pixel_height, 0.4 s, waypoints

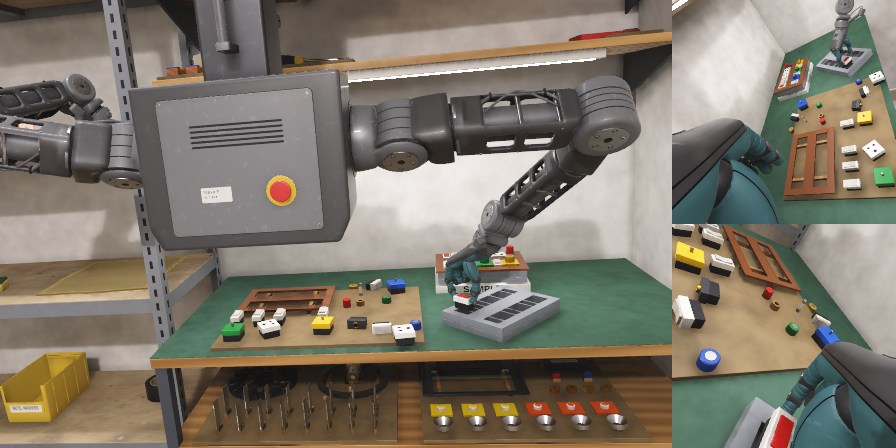R 265 462 1247, 0 100 0, -63 1 78, 25, tips 15 19 124, 15 73 125, 6 45 63, -10 43 56. L -488 119 1311, -1 100 1, -92 0 -40, 96, tips 15 12 123, 21 -106 124, 4 -106 125, -13 -107 122. Base. Camera 538, -2 21 98, 100 8 0

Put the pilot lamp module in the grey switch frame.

R461300062500500499485t501516497i502484497m500500500r500500500 L135174419 B500500500
